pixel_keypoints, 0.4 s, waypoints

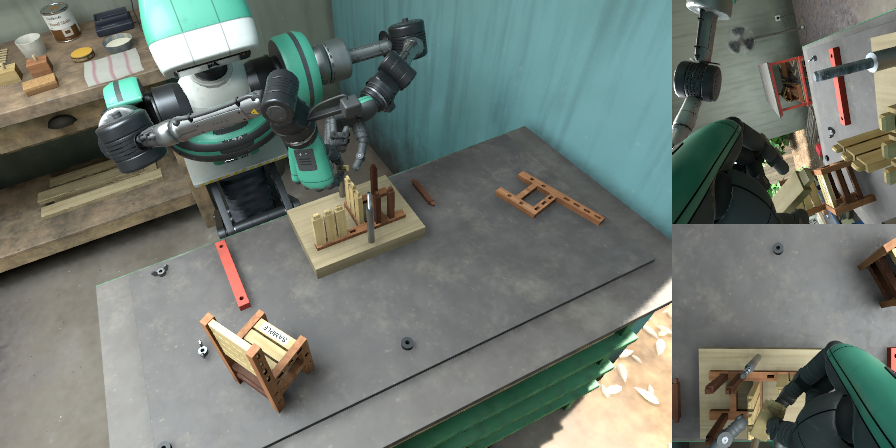R 5 -104 865, 36 -10 93, 3 99 10, 0, tips 15 36 124, 16 56 126, 7 45 63, -10 42 56, -22 41 51. L 15 -122 928, -4 98 -20, 99 2 -13, 22, tips 16 -21 125, 15 -73 126, 6 -43 73, -10 -41 66, -21 -39 59. Base. Camera 843, -9 -67 -74

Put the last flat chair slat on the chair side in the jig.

R476415500t503514496i502487495m500500500r500502499l501499500 L510311505516392505498392504t500500500i500501500m500500502r500500500l500500500 B500500500
